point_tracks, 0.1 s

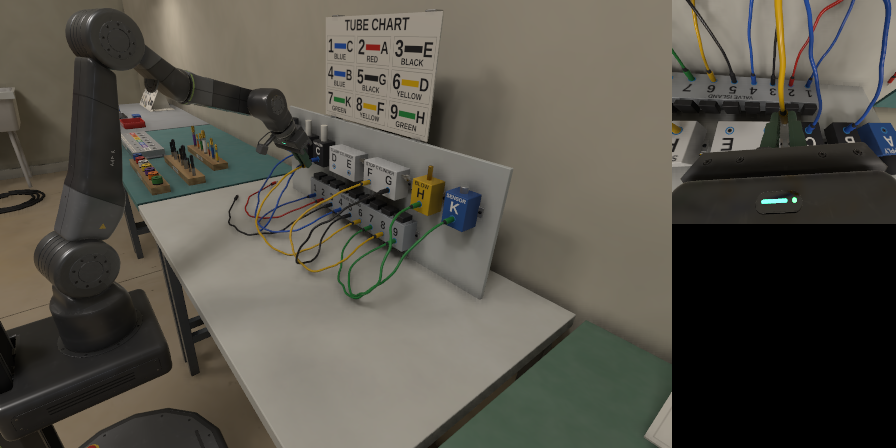R -93 -186 1121, 37 54 75, -75 -31 59, 11. Base. Camera 1422, 1 -89 -45
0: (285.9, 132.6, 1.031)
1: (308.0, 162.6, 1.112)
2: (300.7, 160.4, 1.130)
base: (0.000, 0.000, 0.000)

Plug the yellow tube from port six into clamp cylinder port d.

0: (297.3, 134.1, 1.044)
1: (318.8, 163.8, 1.122)
2: (314.7, 162.3, 1.136)
